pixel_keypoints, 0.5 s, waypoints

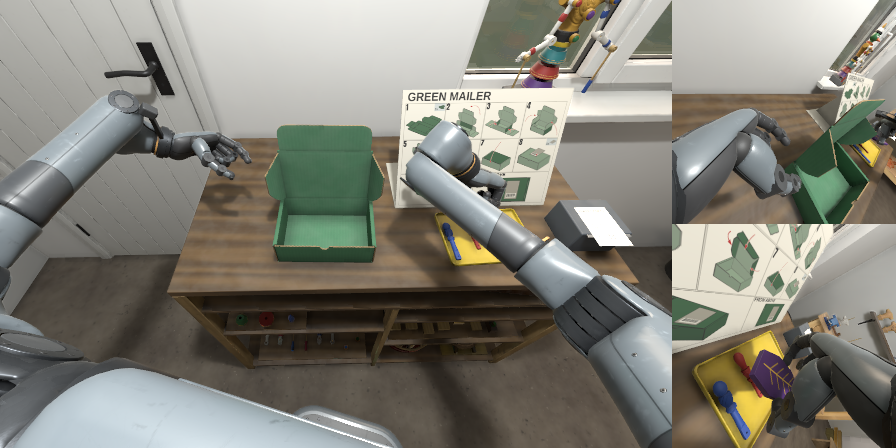R 326 -29 680, 17 82 55, 93 -32 19, 31, tips 17 13 110, 27 78 111, 6 45 64, -14 42 56. L -227 -131 669, 77 62 18, -31 59 -74, 28, tips 17 -15 124, 26 -77 125, 6 -43 75, -13 -41 67. Base. Head 15 52. Camera 1404, 0 -62 -79

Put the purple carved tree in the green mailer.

R616422471616493483621478494t501508499i500492498m500500500r500500500 L356361500395420504405408497t499500500i500500500m500500500r500500500 B500500500
